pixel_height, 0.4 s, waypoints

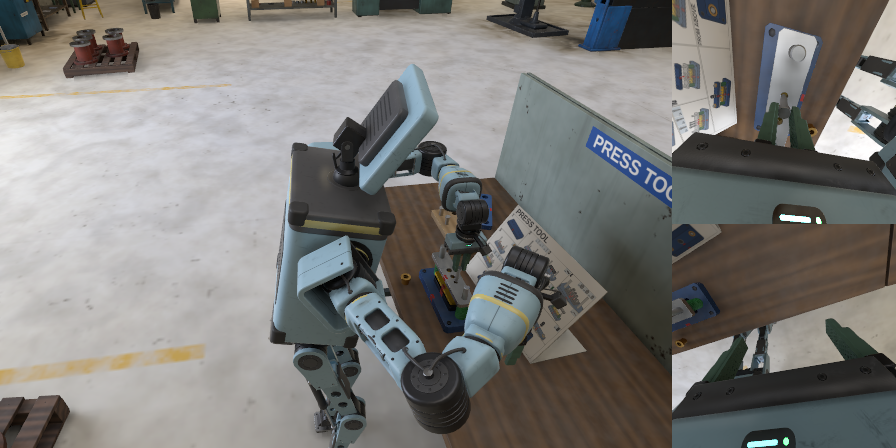R 363 772 614, 0 100 1, 6 1 -100, 110. L 382 907 991, 0 100 0, -99 0 -15, 17. Base. Camera 1087, 0 60 80, 100 0 0

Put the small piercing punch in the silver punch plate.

R499336316499500500500 L458268170500500499483 B500500500
